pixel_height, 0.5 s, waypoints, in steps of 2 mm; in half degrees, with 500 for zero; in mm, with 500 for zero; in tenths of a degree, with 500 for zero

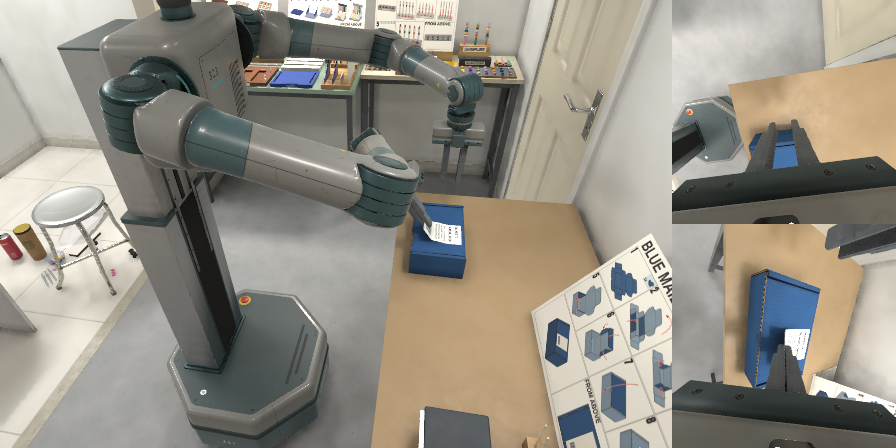R 207 706 853, 57 81 -12, 79 -59 -16, 0. L 302 684 1021, 0 100 0, 98 0 -19, 27. Base. Camera 1590, -2 64 77, 100 4 0

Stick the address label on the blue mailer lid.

R425221441500499500500 L450177453500500500500 B500501500
